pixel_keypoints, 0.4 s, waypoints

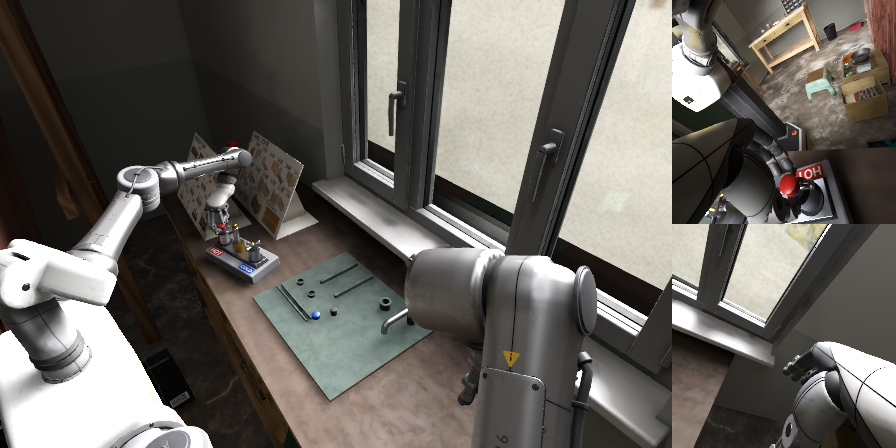R 218 197 513, 5 82 58, 96 -20 20, 104, tips 9 -10 133, 25 112 135, 7 113 135, -11 113 131. L -402 3 1396, 5 82 57, 36 -55 76, 34, tips 14 -25 134, 25 -76 135, 6 -76 135, -11 -43 70. Base. Camera 1690, -5 -82 -57

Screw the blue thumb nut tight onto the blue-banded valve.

R689631500625747500709707500 L376447489389484493378499487t499500500i500499500m501499500r500500501 B500500500
